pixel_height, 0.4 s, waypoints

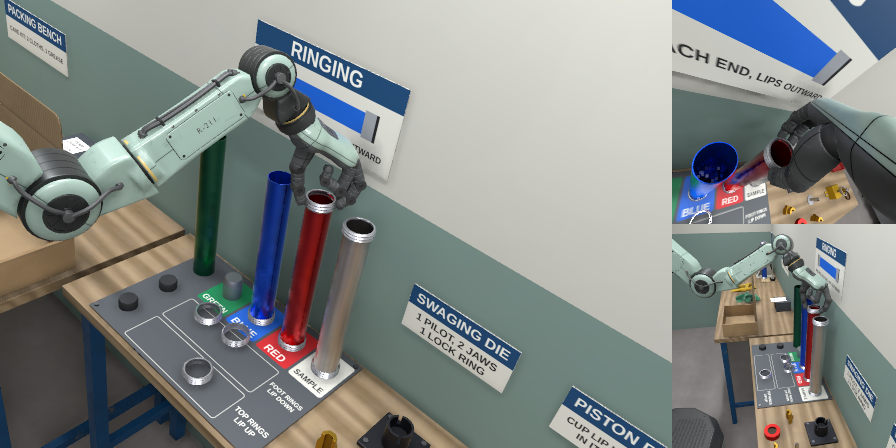R 73 554 920, 1 100 0, 97 -1 24, 50, tips 20 22 148, 31 92 150, 8 92 150, -13 51 67. Camera 918, 10 55 83, 98 -18 0

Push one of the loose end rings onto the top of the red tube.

R317200355499500501485t503533492i497483497m499484496r500499501
